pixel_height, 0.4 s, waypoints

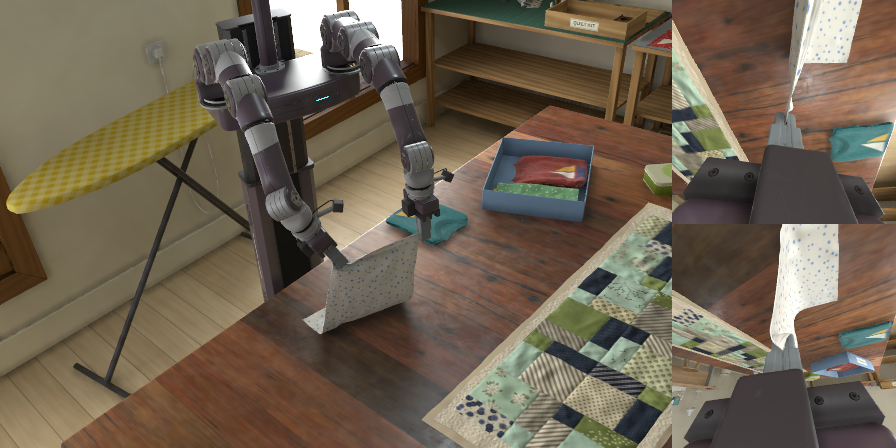R -73 975 1276, 49 86 14, -40 8 91, 4. L 138 982 1371, 6 100 2, -40 0 91, 2. Base. Camera 1214, -5 56 83, 100 9 0

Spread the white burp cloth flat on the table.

R336256240500500501496 L420229234500500500501 B515499500
